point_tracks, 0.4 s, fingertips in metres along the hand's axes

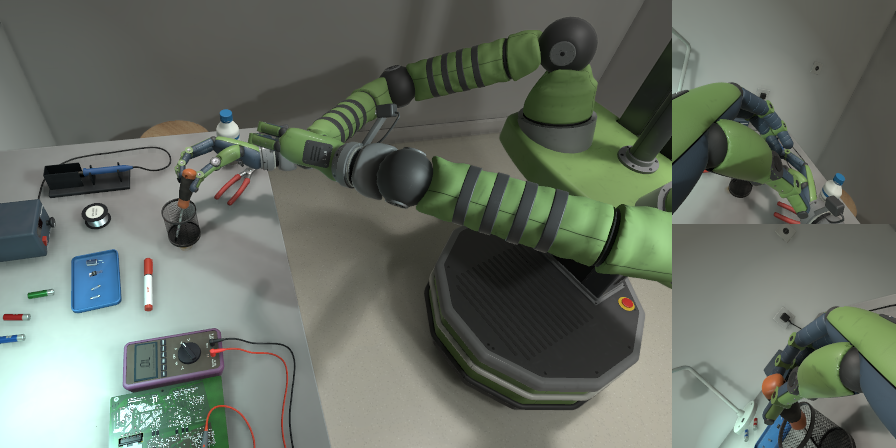R -283 -86 961, -62 62 -47, -78 -57 27, 22, tips 15 22 147, 24 57 143, 6 61 144. L -77 -144 827, -33 -25 91, 93 10 36, 54, tips 15 -6 146, 23 -76 143, 6 -76 144. Camera 835, 8 -64 -76
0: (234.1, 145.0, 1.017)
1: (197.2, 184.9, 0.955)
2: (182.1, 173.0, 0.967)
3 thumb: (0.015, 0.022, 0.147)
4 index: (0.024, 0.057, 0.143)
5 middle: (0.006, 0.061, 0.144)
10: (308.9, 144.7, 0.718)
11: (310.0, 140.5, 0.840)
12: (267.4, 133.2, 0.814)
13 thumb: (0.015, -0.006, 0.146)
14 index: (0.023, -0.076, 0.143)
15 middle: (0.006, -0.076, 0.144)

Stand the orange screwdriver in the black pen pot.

0: (234.0, 144.9, 1.017)
1: (197.4, 185.0, 0.955)
2: (181.9, 172.8, 0.967)
3 thumb: (0.015, 0.020, 0.147)
4 index: (0.024, 0.058, 0.144)
5 middle: (0.006, 0.062, 0.144)
10: (308.9, 144.9, 0.718)
11: (310.0, 140.7, 0.841)
12: (267.3, 133.4, 0.814)
